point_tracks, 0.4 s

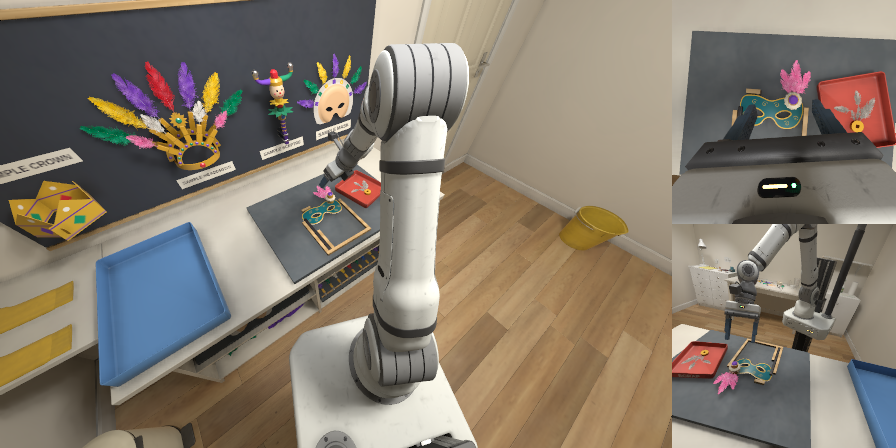R -18 -167 834, -37 27 89, 71 -54 46, 80. Camera 708, 0 -64 -77
0: (343.2, 161.6, 0.728)
1: (320.4, 184.3, 0.812)
2: (339.6, 172.4, 0.857)

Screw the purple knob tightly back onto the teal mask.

0: (347.7, 162.4, 0.704)
1: (321.2, 183.0, 0.785)
2: (339.9, 169.9, 0.832)
